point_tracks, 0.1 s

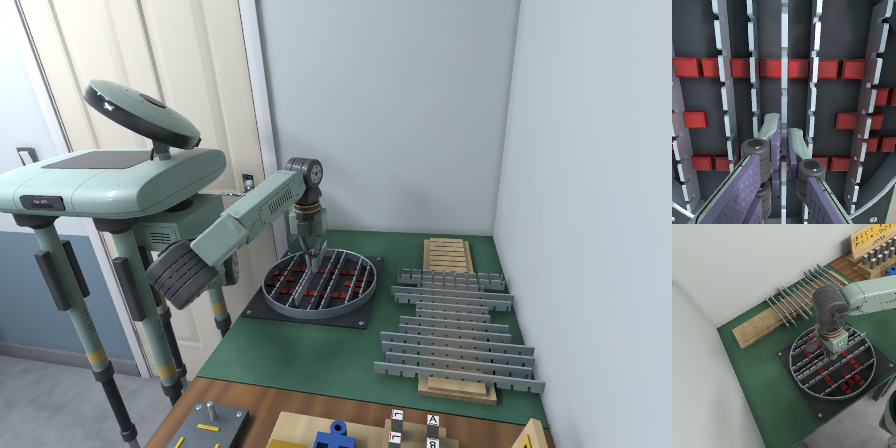R -60 102 992, 6 91 41, -97 -4 23, 4. Base. Camera 1444, -7 -91 -41
0: (307.9, 220.2, 0.943)
1: (316.4, 262.3, 0.990)
2: (307.7, 261.8, 0.995)
base: (0.000, 0.000, 0.000)

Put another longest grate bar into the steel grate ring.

0: (308.1, 224.1, 0.948)
1: (316.2, 265.7, 0.995)
2: (308.9, 265.2, 1.000)
